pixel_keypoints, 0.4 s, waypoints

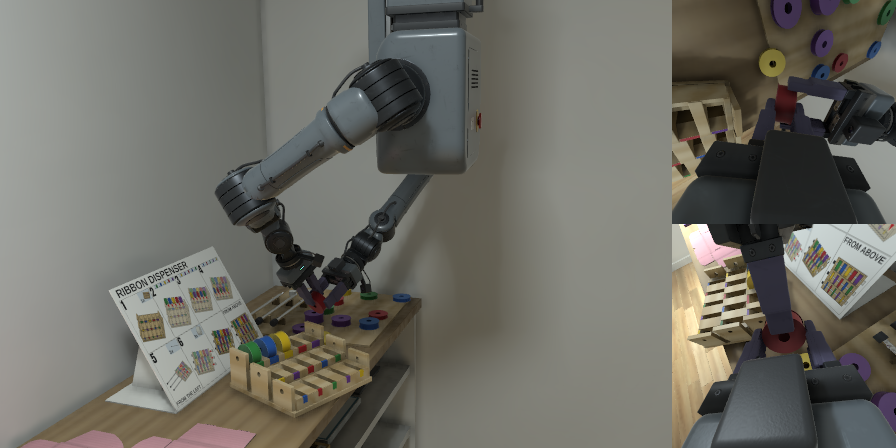R -41 198 1756, -60 65 -47, -69 -12 71, 56. L -58 186 1737, 40 75 52, 60 -65 47, 26. Base. Camera 677, -3 -98 -20

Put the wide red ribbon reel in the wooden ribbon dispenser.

R510565500496617495471606504 L457555500479601497474610503 B500500500
